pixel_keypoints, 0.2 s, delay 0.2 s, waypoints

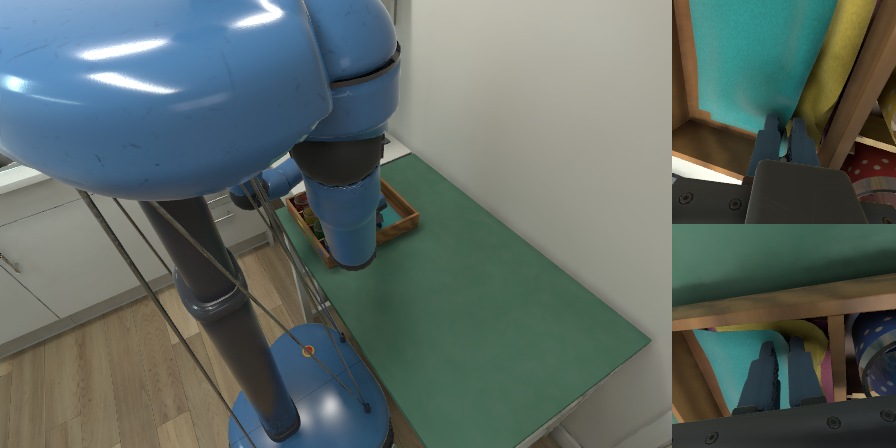R 124 3 1218, 26 59 76, -83 54 -13, 14. L 27 -118 1344, 24 55 80, -83 54 -13, 13. Base. Camera 920, -7 -70 -71

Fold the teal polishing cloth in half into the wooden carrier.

R529460493541493494532501494 L498411494502449494510442494 B500500500
